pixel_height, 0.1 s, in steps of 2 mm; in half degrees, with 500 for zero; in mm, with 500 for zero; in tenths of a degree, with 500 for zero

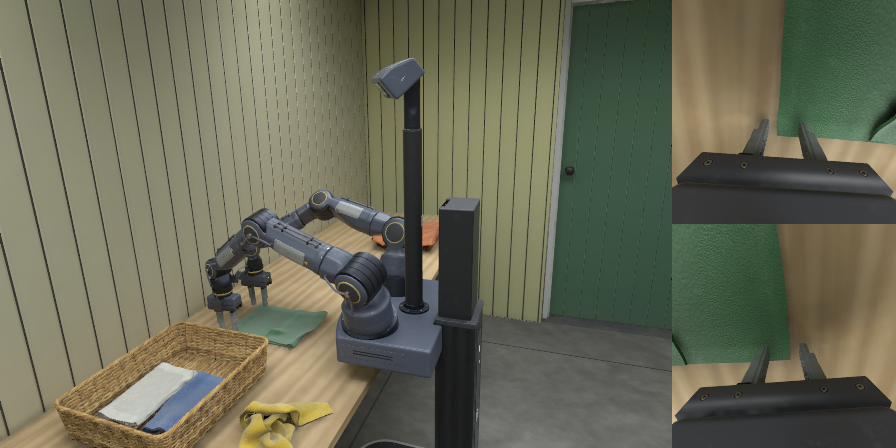R -335 788 1705, 5 100 -2, -91 5 42, 42. L -413 788 1514, 4 100 -2, 93 -5 -37, 42. Base. Camera 1612, -1 28 96, 100 5 0

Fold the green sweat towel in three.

R259302410 L228327410 B500500500
